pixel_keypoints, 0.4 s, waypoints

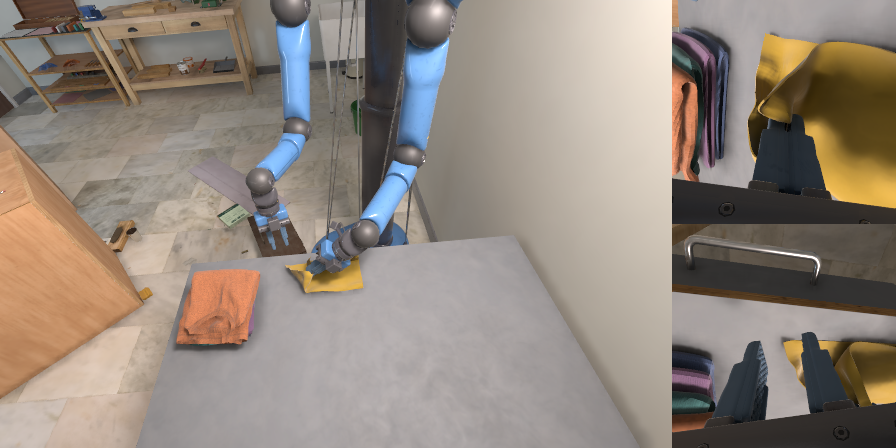R -182 59 1003, 14 81 58, 92 -31 22, 31. L -76 143 955, -70 52 49, 71 45 54, 3. Base. Camera 1643, -6 -68 -73

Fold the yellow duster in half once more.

R437497475438543488454538478 L502540501478571503471565498 B500500500
